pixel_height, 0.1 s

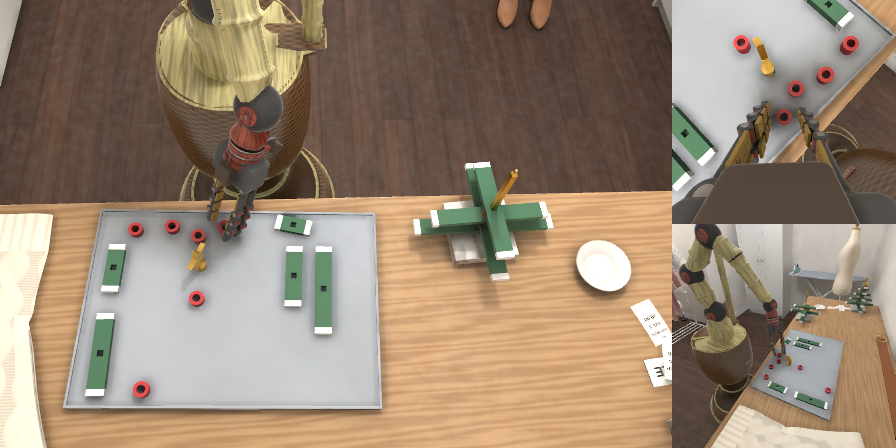R -183 1037 497, -30 89 -33, -73 0 68, 43. Base. Camera 1080, 3 90 43, 100 -4 0

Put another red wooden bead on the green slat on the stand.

R223221037500500500500 B500500500
